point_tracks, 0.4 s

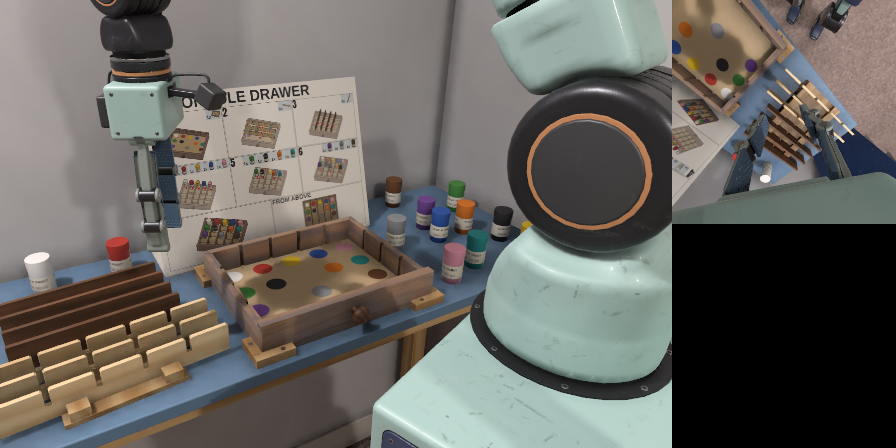R -219 -1 672, -1 90 43, 4 43 -90, 57. Camera 489, 2 -90 -44
0: (149.9, 130.5, 0.619)
1: (170.4, 210.0, 0.706)
2: (155.3, 236.1, 0.637)

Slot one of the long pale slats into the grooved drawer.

0: (87.7, 187.3, 0.612)
1: (102.6, 267.8, 0.682)
2: (108.0, 283.9, 0.647)
